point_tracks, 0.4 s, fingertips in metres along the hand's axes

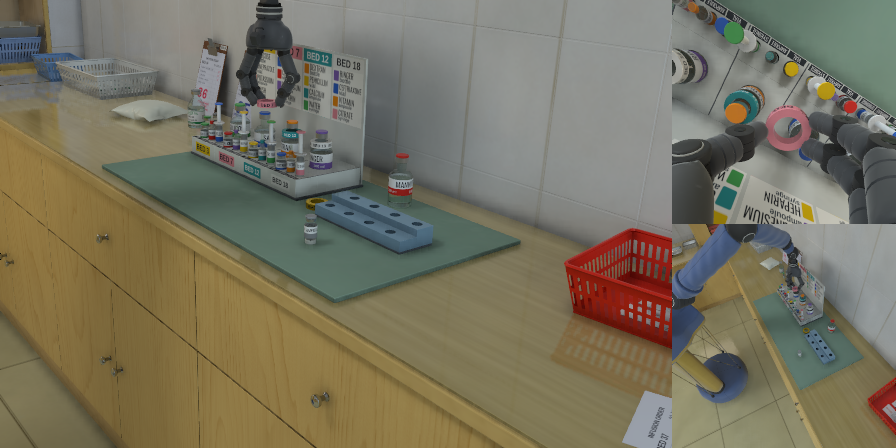R -156 -297 1835, -3 94 34, -91 -16 37, 37, tips 0 -28 177, 15 34 178, -15 29 178. Base. Camera 544, 4 -94 -34
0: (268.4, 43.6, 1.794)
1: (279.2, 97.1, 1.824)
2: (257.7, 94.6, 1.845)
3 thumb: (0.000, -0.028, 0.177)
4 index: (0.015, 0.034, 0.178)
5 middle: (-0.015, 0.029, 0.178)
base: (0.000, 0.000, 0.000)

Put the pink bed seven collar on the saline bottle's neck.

0: (265.5, 46.5, 1.853)
1: (273.4, 97.8, 1.888)
2: (257.6, 96.0, 1.902)
3 thumb: (0.000, -0.022, 0.175)
4 index: (0.015, 0.031, 0.177)
5 middle: (-0.015, 0.025, 0.177)
base: (0.000, 0.000, -0.001)
